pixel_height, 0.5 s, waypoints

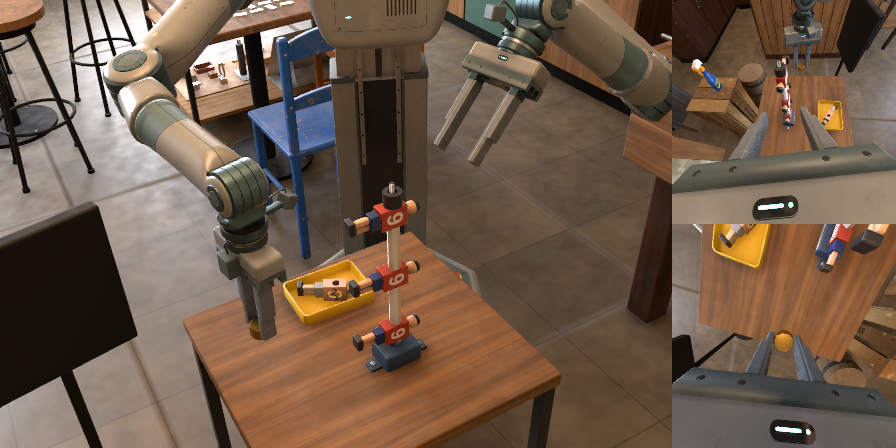R -174 826 871, 0 100 -1, 60 0 -80, 35. L 155 613 1020, -55 70 -46, -64 0 77, 60. Base. Camera 978, -4 59 81, 100 6 0

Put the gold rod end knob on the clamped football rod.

R258276246501451501490 L470140367501500500500 B500500500
